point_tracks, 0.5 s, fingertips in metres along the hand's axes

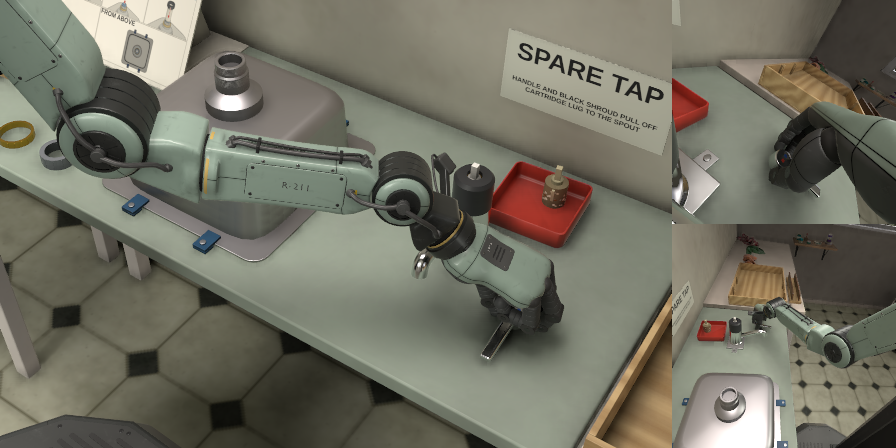R 238 114 1253, 18 63 75, 90 20 -39, 27, tips 20 29 149, 31 74 151, 8 76 150, -14 48 80. Camera 974, -1 -72 -69
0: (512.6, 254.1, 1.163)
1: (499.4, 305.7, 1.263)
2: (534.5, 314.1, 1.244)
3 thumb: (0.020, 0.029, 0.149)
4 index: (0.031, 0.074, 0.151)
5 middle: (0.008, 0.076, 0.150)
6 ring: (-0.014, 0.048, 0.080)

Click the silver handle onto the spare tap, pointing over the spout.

0: (511.9, 255.6, 1.165)
1: (506.1, 308.9, 1.260)
2: (526.4, 313.8, 1.249)
3 thumb: (0.024, 0.071, 0.134)
4 index: (0.028, 0.053, 0.143)
5 middle: (0.007, 0.058, 0.142)
6 ring: (-0.014, 0.048, 0.075)
